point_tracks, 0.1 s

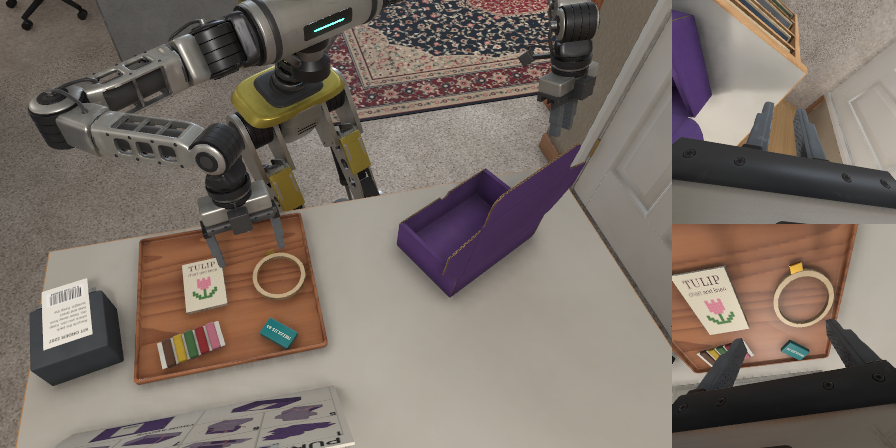R -150 45 864, 12 74 66, 94 -30 16, 97. L 456 -198 999, 17 75 64, 81 -47 34, 26. Base. Camera 822, -2 -60 -80
0: (231.5, 195.3, 0.784)
1: (216.8, 259.0, 0.854)
2: (281.2, 238.6, 0.873)
10: (568.4, 69.3, 0.921)
11: (567.5, 120.8, 1.006)
12: (552.7, 130.0, 0.991)
base: (0.000, 0.000, 0.000)

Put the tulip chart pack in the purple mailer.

0: (197.6, 199.6, 0.782)
1: (182.6, 258.9, 0.857)
2: (248.6, 242.5, 0.874)
10: (568.3, 69.5, 0.922)
11: (567.4, 121.1, 1.007)
12: (552.7, 130.2, 0.991)
